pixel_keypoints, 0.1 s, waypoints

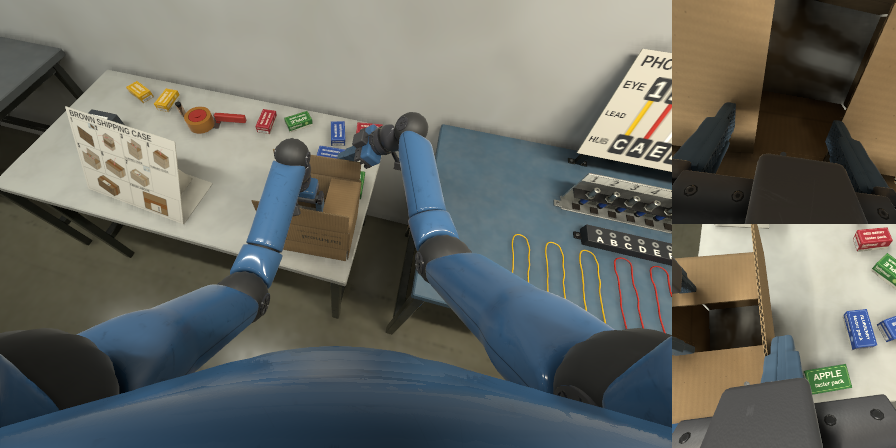R 22 -188 870, -67 13 73, 19 -92 34, 0. L -96 -45 879, 0 48 88, 98 17 -10, 94. Base. Head 0 61. Camera 1738, 0 -48 -88

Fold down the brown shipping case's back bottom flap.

R537389493504413494505404494 L461438501486481500445470501 B500499500 E501500
